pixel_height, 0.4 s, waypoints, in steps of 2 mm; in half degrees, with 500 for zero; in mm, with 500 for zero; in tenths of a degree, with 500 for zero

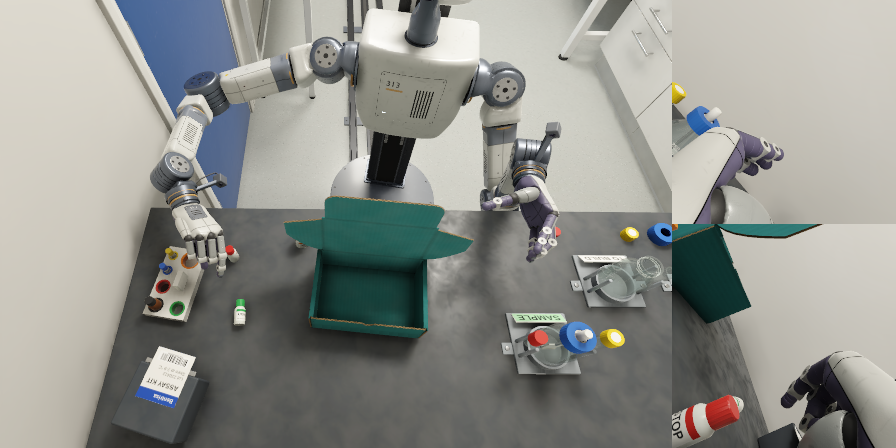R -253 746 284, 4 67 -74, 69 -56 -46, 35, tips 15 12 125, 15 81 125, 6 44 74, -10 40 66, -22 40 59. L 333 603 312, -82 -8 -57, -58 7 81, 96, tips 15 12 123, 21 -106 124, 4 -106 125, -13 -107 122, -28 -104 102. Base. Camera 1638, 1 89 46, 100 -1 0

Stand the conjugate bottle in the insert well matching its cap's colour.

R222273442494460539501t500499500i500501500m500500500l501500500 L511226517
